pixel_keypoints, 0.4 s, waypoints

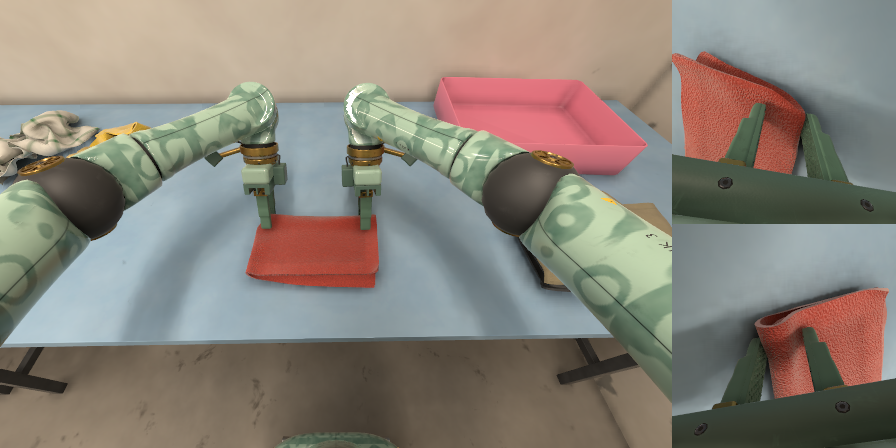R 59 -11 585, 3 88 47, 1 47 -88, 35. L -142 -13 586, 0 89 46, 0 -46 89, 35. Base. Head 0 52. Camera 484, 0 -62 -79

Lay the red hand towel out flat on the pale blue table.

R529406478526471513528501495 L423404476436470512429499494 B500500500 E500499
